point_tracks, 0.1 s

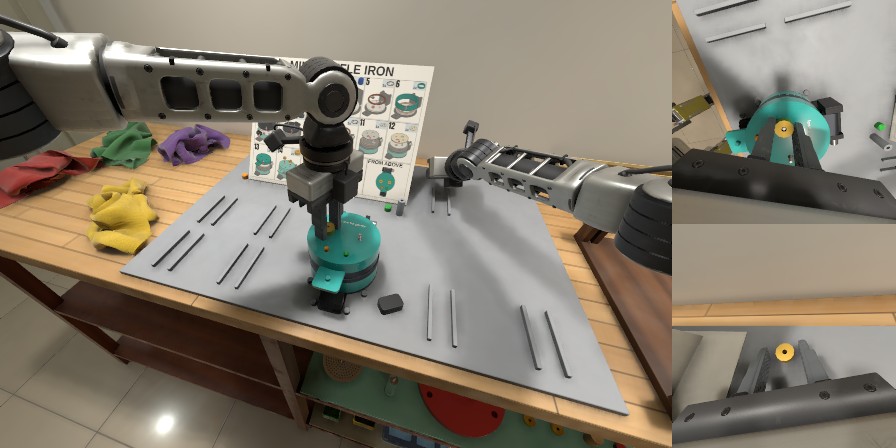R 277 -138 718, 1 -7 100, 100 1 -1, 40. L -13 4 442, 0 74 67, 66 -50 56, 24. Base. Head 1 42. Camera 404, 0 -74 -67
0: (457.4, 165.5, 0.598)
1: (426.4, 171.9, 0.718)
2: (448.7, 172.1, 0.717)
10: (325.8, 160.7, 0.361)
11: (335.9, 219.0, 0.454)
12: (318.0, 232.5, 0.429)
base: (0.000, 0.000, 0.000)
head: (0.018, 0.733)

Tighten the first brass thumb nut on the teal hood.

0: (457.4, 165.5, 0.598)
1: (426.5, 171.9, 0.718)
2: (448.8, 172.1, 0.717)
10: (326.4, 160.7, 0.361)
11: (337.7, 221.9, 0.448)
12: (317.6, 229.3, 0.435)
